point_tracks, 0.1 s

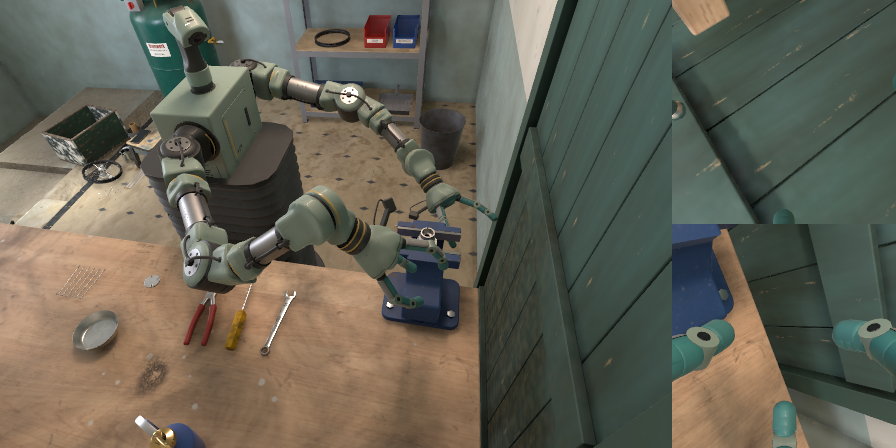R 158 96 724, 79 47 40, 30 29 -91, 72, tips 0 -44 146, 38 22 147, -38 22 147. L 345 25 1058, 47 83 -28, -14 38 91, 142, tips 0 82 147, 74 -56 141, -71 -41 147. Camera 1688, -8 -68 -72
0: (372.0, 246.8, 0.676)
1: (409.5, 266.0, 0.766)
2: (434.5, 286.6, 0.682)
3: (0.000, -0.044, 0.146)
4: (0.038, 0.022, 0.147)
5: (-0.038, 0.022, 0.147)
10: (439.3, 195.7, 1.091)
11: (451.6, 242.5, 1.132)
12: (478.1, 220.4, 0.984)
13: (0.000, 0.082, 0.147)
14: (0.074, -0.056, 0.141)
15: (-0.071, -0.041, 0.147)

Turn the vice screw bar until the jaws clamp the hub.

0: (372.6, 245.9, 0.676)
1: (410.0, 265.3, 0.766)
2: (435.0, 285.8, 0.683)
3: (0.000, -0.043, 0.146)
10: (425.5, 204.1, 1.128)
11: (438.5, 248.9, 1.168)
12: (461.0, 229.3, 1.021)
14: (0.059, -0.037, 0.150)
